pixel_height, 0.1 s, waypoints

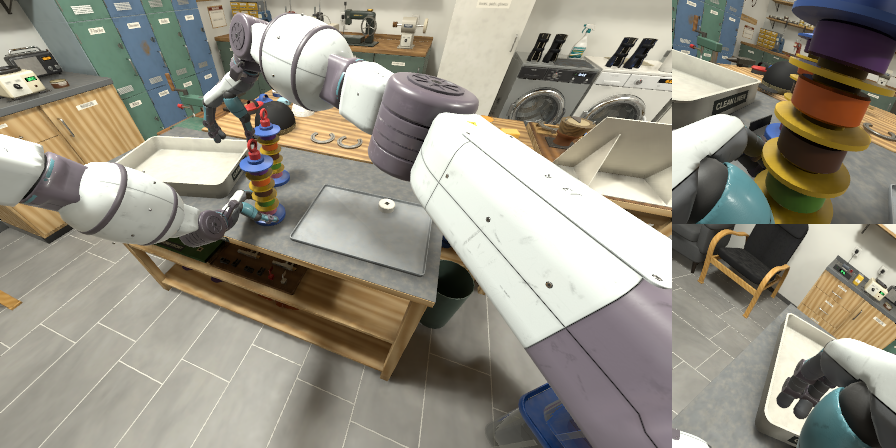R -289 321 682, 2 100 1, -96 1 26, 77, tips 20 9 153, 34 107 155, 9 106 154. L -235 566 647, 65 63 42, 45 12 -89, 85, tips 30 -6 153, 30 -110 155, 10 -114 153. Base. Head -2 45. Camera 602, 0 70 71, 100 0 0

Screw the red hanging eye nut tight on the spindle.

R235136277500500500503t500496500i500500500m500500500 L268213019497500500499t491500500i500501500m496503501 B500500500
